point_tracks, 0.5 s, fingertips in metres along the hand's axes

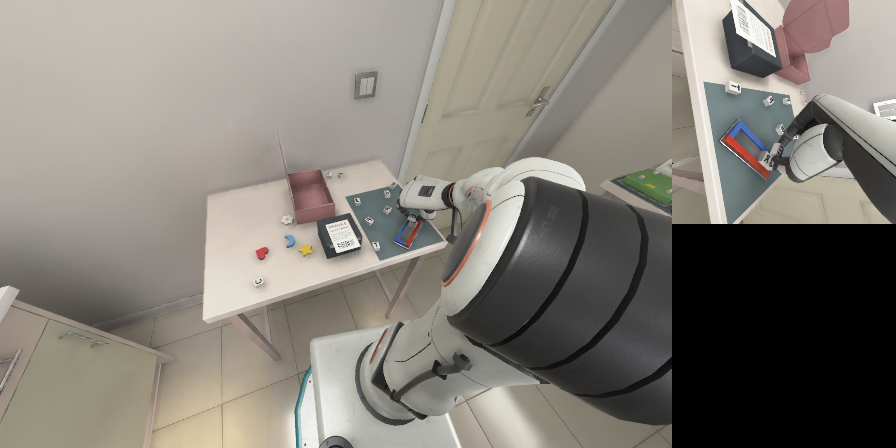R 260 -30 757, 23 30 93, -84 -42 34, 9, tips 22 44 176, 22 86 178, 9 64 89, -14 60 80, -31 60 72. Base. Camera 633, 0 -65 -76
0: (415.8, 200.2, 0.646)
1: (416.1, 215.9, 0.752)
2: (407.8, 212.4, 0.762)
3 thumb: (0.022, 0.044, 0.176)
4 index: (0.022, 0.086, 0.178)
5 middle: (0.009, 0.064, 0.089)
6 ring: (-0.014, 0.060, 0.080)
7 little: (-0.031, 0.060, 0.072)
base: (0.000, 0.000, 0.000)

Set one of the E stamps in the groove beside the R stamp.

0: (415.4, 207.3, 0.656)
1: (415.1, 222.0, 0.762)
2: (409.5, 219.5, 0.770)
3 thumb: (0.022, 0.053, 0.174)
4 index: (0.023, 0.078, 0.176)
6 ring: (-0.014, 0.060, 0.079)
